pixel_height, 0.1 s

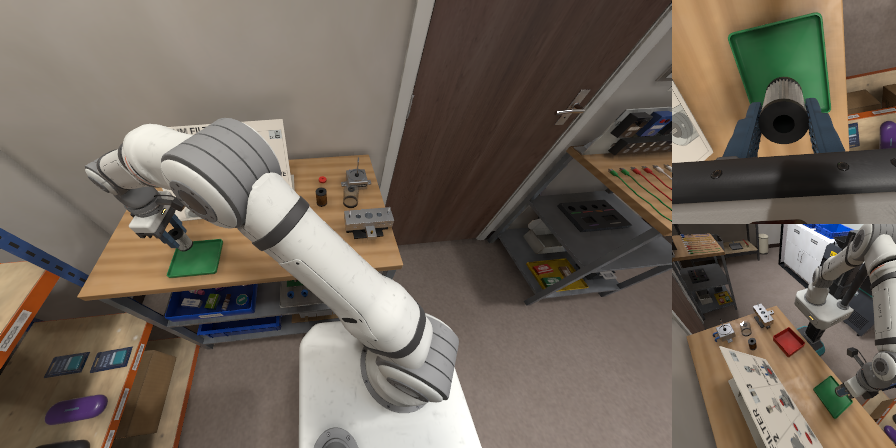R -432 535 369, 0 100 0, -1 0 -100, 39. Camera 657, 0 79 61, 100 0 0

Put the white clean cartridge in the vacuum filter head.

R173220177500500500491
